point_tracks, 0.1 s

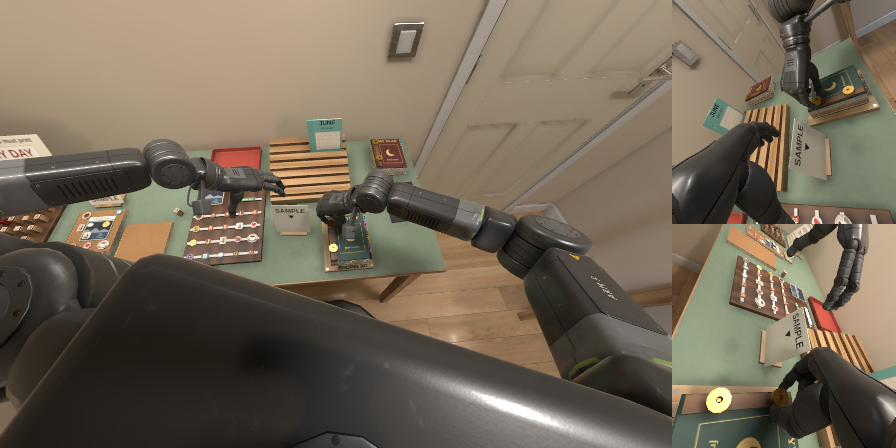R -15 -3 673, 1 47 88, -91 -36 20, 9, tips 16 29 124, 15 62 125, 7 45 64, -10 41 57, -21 41 51. L -207 -53 602, 0 47 88, -87 44 -24, 96, tips 15 23 117, 21 -117 118, 4 -118 119, -13 -118 115, -28 -115 94. Base. Head 17 62. Camera 669, 0 -47 -88
0: (328.9, 199.5, 0.567)
1: (334.6, 223.7, 0.670)
2: (325.8, 220.2, 0.675)
3: (0.016, 0.029, 0.124)
4: (0.015, 0.062, 0.125)
5: (0.007, 0.045, 0.064)
6: (-0.010, 0.041, 0.057)
7: (-0.021, 0.041, 0.051)
10: (241.5, 173.7, 0.496)
11: (237.0, 212.6, 0.588)
12: (277.9, 194.5, 0.616)
13: (0.015, 0.023, 0.117)
14: (0.021, -0.117, 0.118)
15: (0.004, -0.118, 0.119)
16: (-0.013, -0.118, 0.115)
17: (-0.028, -0.115, 0.094)
base: (0.000, 0.000, 0.000)
head: (0.295, 1.080)

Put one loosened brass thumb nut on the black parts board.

0: (329.3, 199.1, 0.567)
1: (333.9, 221.9, 0.672)
2: (327.2, 221.6, 0.673)
3: (0.016, 0.040, 0.121)
4: (0.017, 0.051, 0.121)
6: (-0.011, 0.042, 0.056)
10: (241.5, 173.8, 0.496)
11: (237.0, 212.7, 0.588)
12: (277.9, 194.5, 0.616)
14: (0.021, -0.117, 0.117)
15: (0.004, -0.118, 0.118)
